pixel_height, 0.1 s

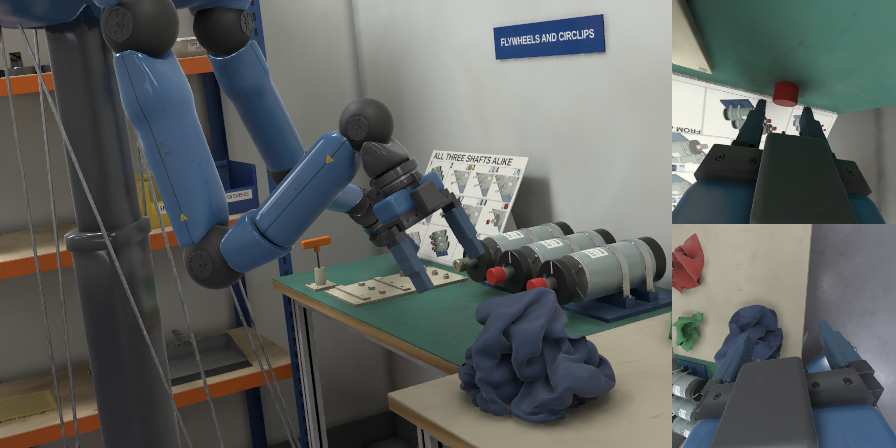R 121 302 1239, 41 90 -16, -76 24 -60, 94. L 126 519 2365, 54 70 46, -65 0 76, 50. Camera 562, -2 18 98, 99 11 0

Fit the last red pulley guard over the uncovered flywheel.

R448265260 L406253029500500500500
